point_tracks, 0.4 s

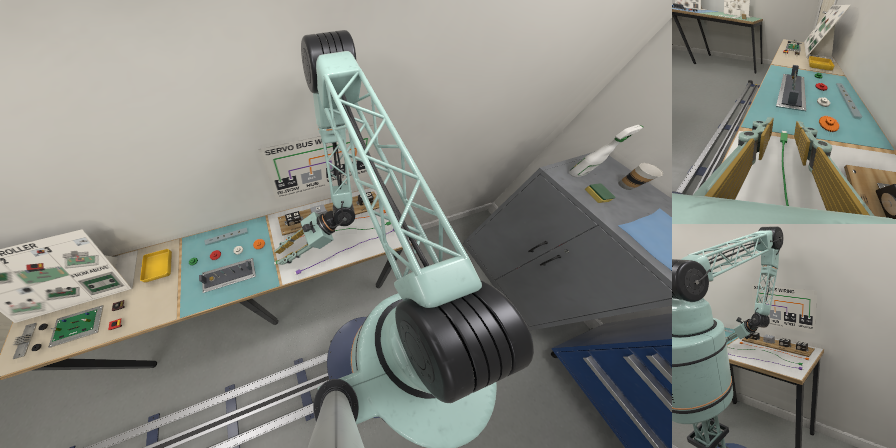R -235 136 976, -78 54 32, -34 -79 50, 44. Base. Head -17 58. Camera 968, 0 -53 -85
0: (301.4, 240.0, 0.938)
1: (282.8, 260.6, 0.960)
2: (279.5, 247.9, 0.992)
base: (0.000, 0.000, 0.000)
head: (-0.304, 1.009)

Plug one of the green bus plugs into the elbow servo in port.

0: (299.8, 242.3, 0.966)
1: (282.0, 261.7, 0.991)
2: (279.0, 251.5, 1.017)
